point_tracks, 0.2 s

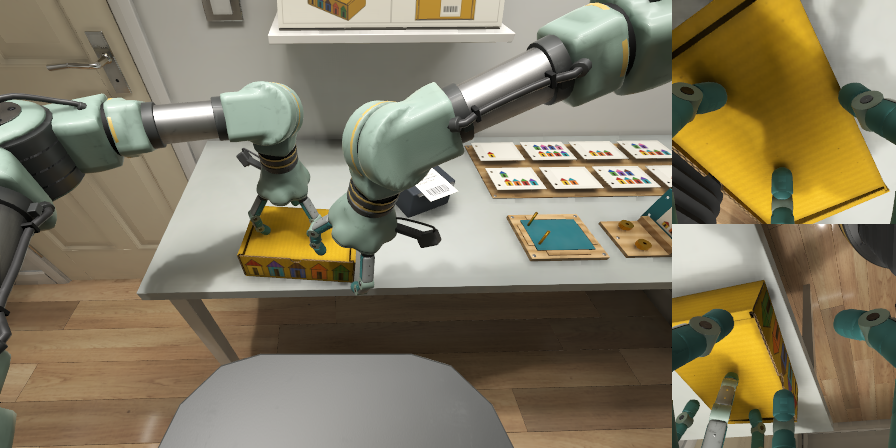R 22 56 500, -13 57 81, -73 49 -47, 78, tips 0 -47 147, 40 23 146, -41 24 147. L -89 -9 615, 1 61 80, 8 -79 60, 85, tips 0 50 147, 45 -26 146, -42 -26 146. Base. Head 0 47. Camera 531, 0 -68 -73
0: (364.3, 213.1, 0.403)
1: (369.5, 241.6, 0.523)
2: (326.1, 274.7, 0.477)
3: (0.000, -0.047, 0.147)
4: (0.040, 0.023, 0.146)
5: (-0.041, 0.024, 0.147)
10: (281.5, 174.3, 0.520)
11: (294.2, 198.7, 0.647)
12: (285.5, 240.2, 0.583)
13: (0.000, 0.050, 0.147)
14: (0.045, -0.026, 0.146)
15: (-0.042, -0.026, 0.146)
base: (0.000, 0.000, 0.000)
head: (0.000, 0.821)

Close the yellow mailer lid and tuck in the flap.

0: (421.9, 193.3, 0.409)
1: (402.8, 226.9, 0.530)
2: (374.0, 262.8, 0.470)
4: (0.041, 0.023, 0.146)
10: (279.5, 166.2, 0.508)
11: (292.1, 192.4, 0.635)
12: (284.5, 234.3, 0.572)
14: (0.044, -0.026, 0.146)
15: (-0.042, -0.025, 0.147)
head: (-0.002, 0.821)
